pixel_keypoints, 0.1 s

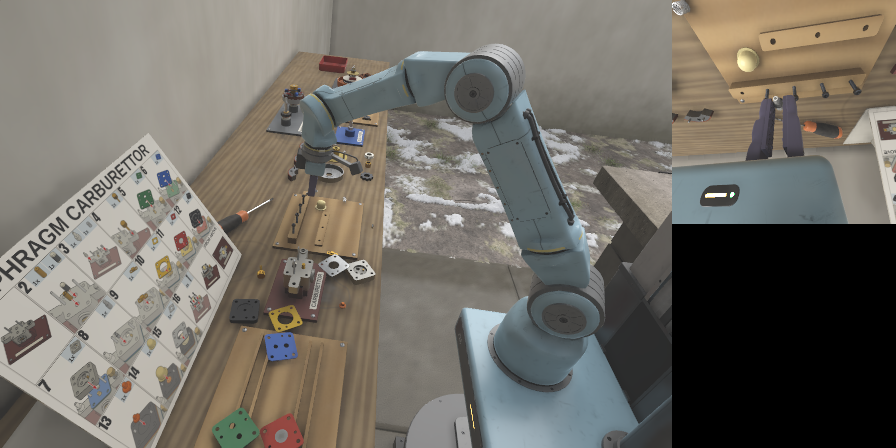R -56 -80 918, -16 79 60, -3 60 -80, 11. Camera 579, 8 -79 -60

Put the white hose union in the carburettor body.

R470387446473456450474464455
